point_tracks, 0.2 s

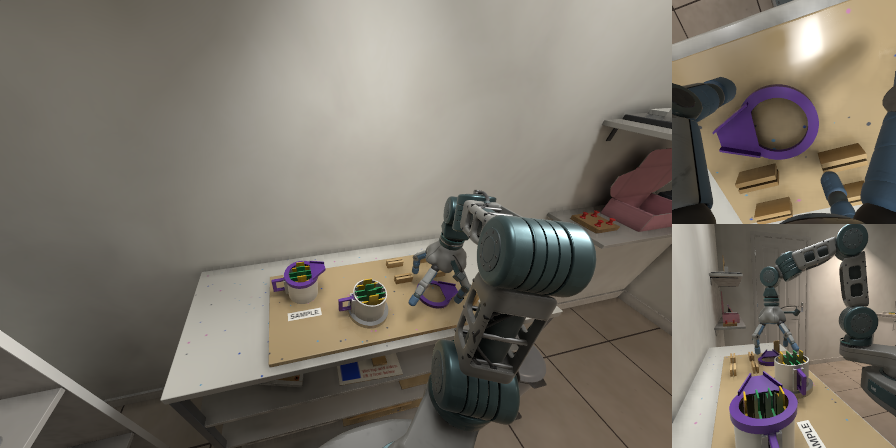R 307 182 742, 0 81 58, -64 -45 62, 124, tips 0 -72 158, 124 0 138, 0 72 157, -124 0 138. Camera 1523, 0 -81 -58
0: (445.4, 253.2, 0.672)
1: (457.3, 297.1, 0.697)
2: (414.9, 268.8, 0.786)
3: (0.000, -0.072, 0.158)
4: (0.124, 0.000, 0.138)
5: (0.000, 0.072, 0.157)
6: (-0.124, 0.000, 0.138)

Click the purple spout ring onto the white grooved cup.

0: (446.2, 252.5, 0.675)
1: (455.5, 298.2, 0.694)
2: (418.1, 266.6, 0.795)
3: (0.000, -0.072, 0.157)
5: (0.000, 0.071, 0.157)
6: (-0.123, 0.000, 0.138)
